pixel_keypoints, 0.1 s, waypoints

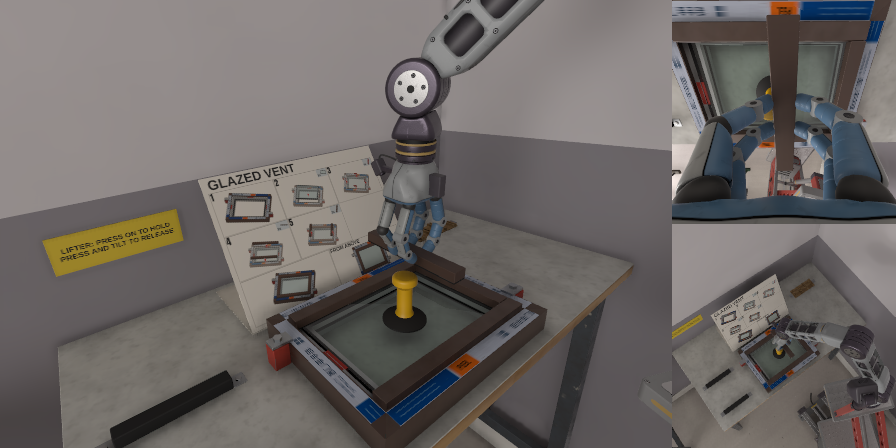R 124 39 611, 4 91 41, 79 -28 55, 19, tips 18 -17 146, 18 18 146, -18 18 146, -18 -18 145. Base. Camera 429, -6 -93 -37

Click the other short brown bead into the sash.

R529462416525578420537569410t500523489i500467483m500466482r500533483 B500500501
